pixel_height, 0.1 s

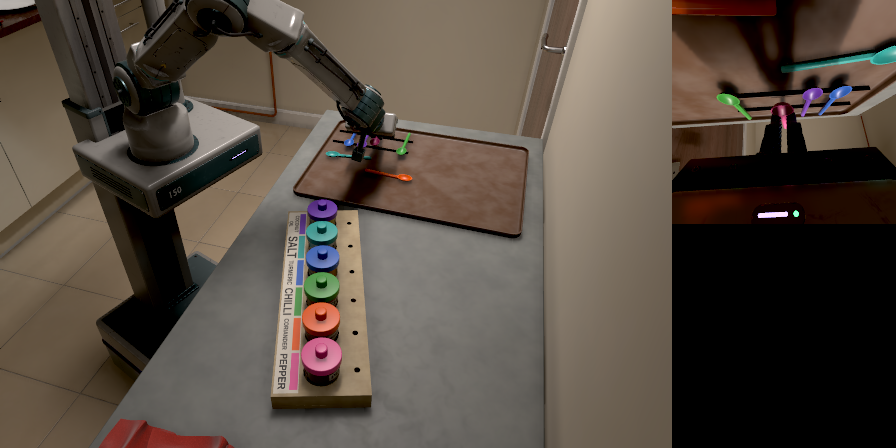R 97 628 1119, 20 69 70, -96 0 28, 6. Base. Camera 679, 0 63 77, 100 1 0

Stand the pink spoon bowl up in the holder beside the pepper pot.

R376137075479485505494 B500500500
